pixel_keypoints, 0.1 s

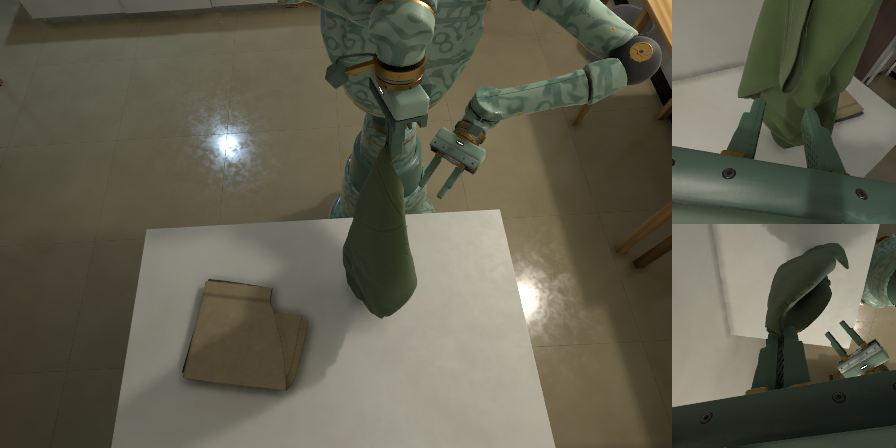R 90 -123 707, 5 62 78, -27 -74 61, 3. L 211 -80 989, -56 83 2, -78 -54 31, 36. Base. Camera 1246, -4 -45 -89

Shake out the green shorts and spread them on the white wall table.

R560284499557390501554378497 L620378496579437496601457496 B500500500
